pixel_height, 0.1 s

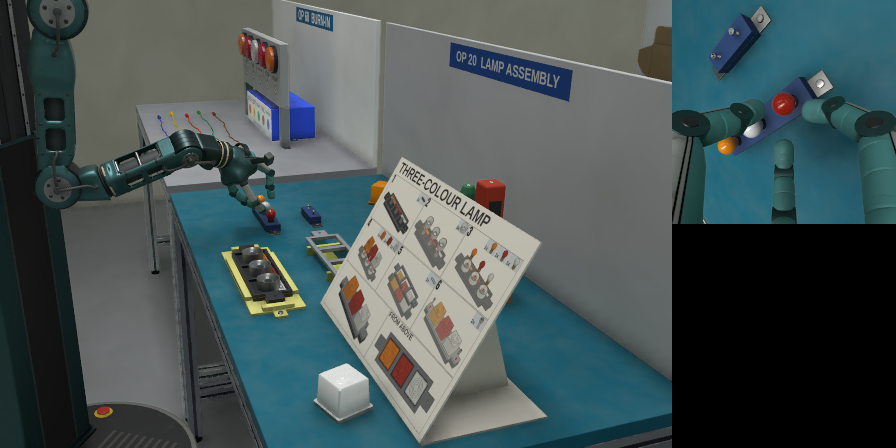R -170 536 1589, 43 84 33, -66 54 -52, 36, tips 0 -27 153, 23 13 152, -23 13 152. Base. Camera 608, 0 35 94, 100 -1 0

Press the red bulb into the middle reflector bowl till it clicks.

R266207053500500500501t500500500i501500500m499500500 B500500500
